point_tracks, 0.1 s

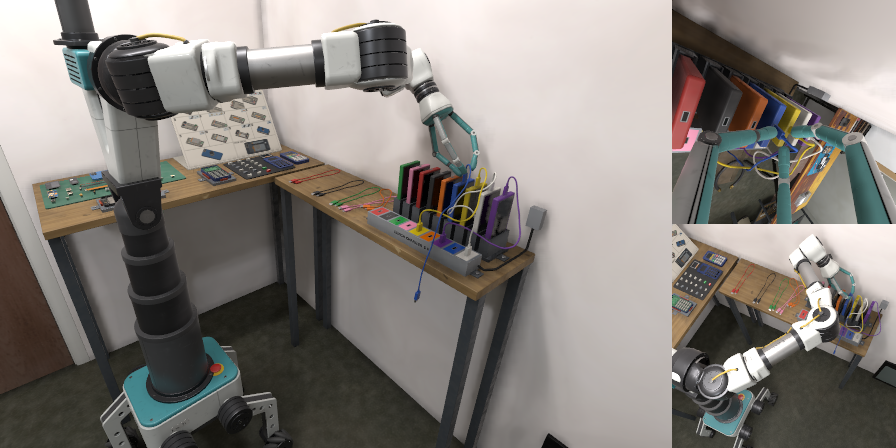R 319 -136 941, 41 91 -11, 41 -29 -87, 22, tips 0 -17 199, 15 8 199, -15 9 200. Base. Camera 1358, 0 -88 -47
0: (442.4, 125.7, 0.954)
1: (457.8, 171.6, 0.959)
2: (469.6, 164.6, 0.923)
3: (0.000, -0.017, 0.199)
4: (0.015, 0.008, 0.199)
5: (-0.015, 0.009, 0.200)
base: (0.000, 0.000, 0.000)

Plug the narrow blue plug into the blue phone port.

0: (445.1, 124.3, 0.946)
1: (457.5, 171.5, 0.958)
2: (470.4, 165.6, 0.924)
5: (-0.015, 0.008, 0.199)
